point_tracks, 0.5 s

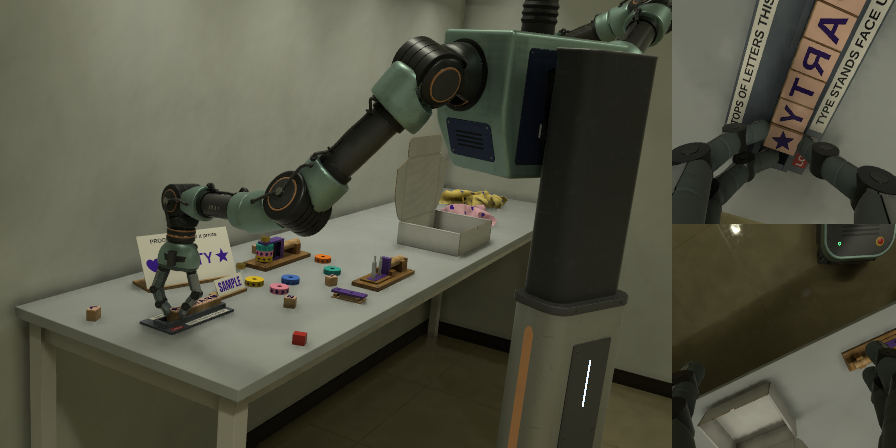R 513 -216 1976, -8 97 22, -83 6 -56, 126, tips 0 -75 146, 12 74 147, -12 74 147. L -342 179 1550, -12 98 18, 96 16 -22, 17, tips 0 19 146, 12 -19 147, -12 -11 144. Base. Camera 1346, 8 -97 -22
0: (531.0, 98.3, 1.950)
1: (542.8, 143.2, 2.017)
2: (505.9, 143.0, 1.936)
3: (0.000, -0.075, 0.146)
4: (0.012, 0.074, 0.147)
5: (-0.012, 0.074, 0.147)
10: (178.4, 252.8, 1.529)
11: (181.6, 309.2, 1.546)
12: (165.8, 306.0, 1.554)
13: (0.000, 0.019, 0.146)
14: (0.012, -0.019, 0.147)
15: (-0.012, -0.011, 0.144)
base: (0.000, 0.000, 0.000)

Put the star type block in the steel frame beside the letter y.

0: (530.7, 98.4, 1.951)
1: (542.6, 143.3, 2.018)
2: (505.7, 143.2, 1.936)
10: (178.8, 253.6, 1.529)
11: (178.6, 309.3, 1.549)
12: (169.1, 307.4, 1.554)
13: (0.000, 0.016, 0.145)
14: (0.012, -0.016, 0.146)
15: (-0.012, -0.012, 0.144)
